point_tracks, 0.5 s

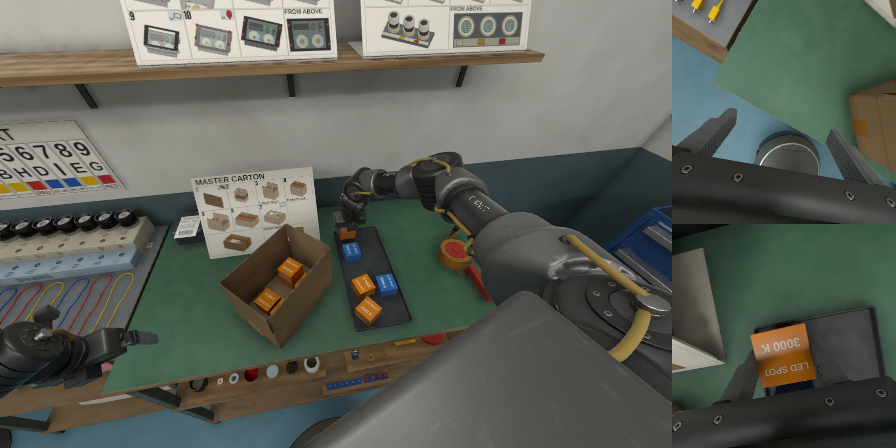R 41 18 953, -8 41 91, 98 -14 15, 57. L -447 271 511, -6 44 90, 88 -40 25, 110. Base. Head -29 45. Camera 756, 0 -70 -71
0: (349.7, 213.8, 0.844)
1: (335.9, 229.1, 0.947)
2: (355.3, 226.2, 0.959)
10: (67.6, 355.8, 0.403)
11: (153.8, 336.9, 0.528)
12: (84.9, 370.0, 0.495)
base: (0.000, 0.000, 0.000)
head: (-0.510, 0.790)

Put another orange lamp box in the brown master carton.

0: (338.9, 192.9, 0.715)
1: (323.8, 216.0, 0.811)
2: (342.3, 209.9, 0.832)
10: (67.3, 356.0, 0.403)
11: (153.7, 337.1, 0.527)
12: (84.7, 370.2, 0.494)
